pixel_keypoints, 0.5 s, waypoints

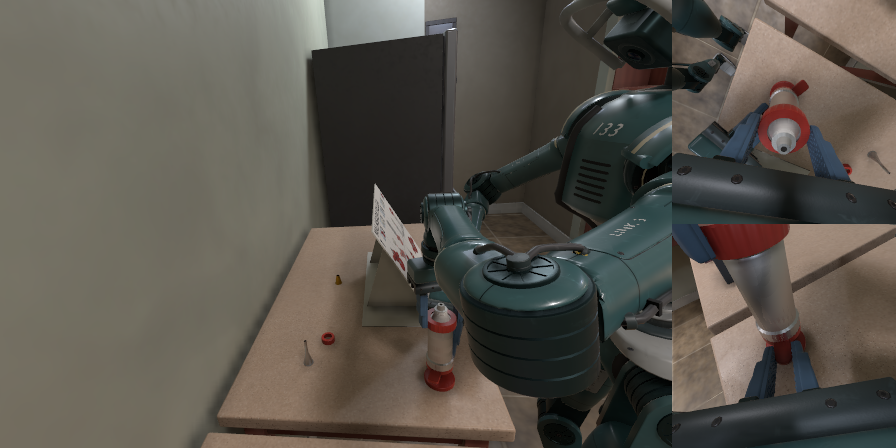R 228 261 680, -38 79 -49, -85 -10 51, 19. L 195 174 606, 10 93 36, -99 13 -7, 56. Base. Camera 555, -10 -93 -36

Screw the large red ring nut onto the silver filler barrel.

R619608500612686507603682493 L604553499579643502626633499 B500500500
